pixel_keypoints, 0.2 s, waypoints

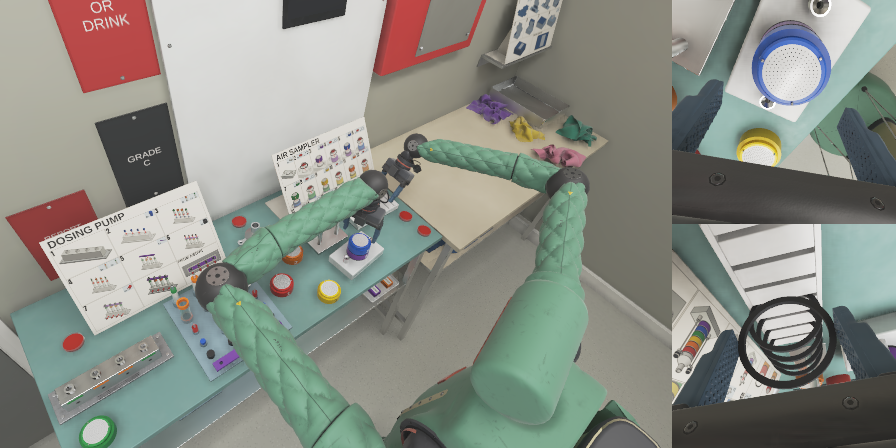R 180 -119 1554, -51 77 38, 63 64 -45, 75. L 78 26 1326, -12 65 75, 87 43 -23, 92. Base. Camera 1152, 12 -65 -75

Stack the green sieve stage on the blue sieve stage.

R566402475542433481558452484 L523469463533520465501496466 B500500500
